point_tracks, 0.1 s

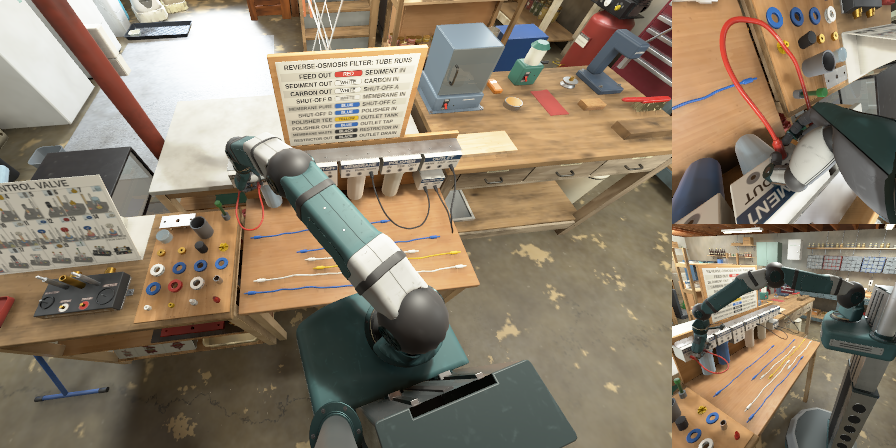R -298 -151 1008, 37 0 93, -80 51 31, 10, tips 23 28 108, 19 60 109, 7 45 63. Base. Head -18 58. Camera 980, 0 -53 -85
0: (235.3, 178.9, 0.897)
1: (260.5, 181.7, 1.004)
2: (255.0, 186.0, 1.013)
3: (0.023, 0.028, 0.108)
4: (0.019, 0.060, 0.109)
5: (0.007, 0.045, 0.063)
base: (0.000, 0.000, 0.000)
head: (-0.314, 1.017)

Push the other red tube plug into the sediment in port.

0: (232.1, 179.9, 0.879)
1: (258.9, 181.6, 0.984)
2: (251.3, 187.8, 0.997)
3: (0.018, 0.023, 0.107)
4: (0.016, 0.073, 0.107)
5: (0.007, 0.043, 0.071)
head: (-0.315, 1.017)
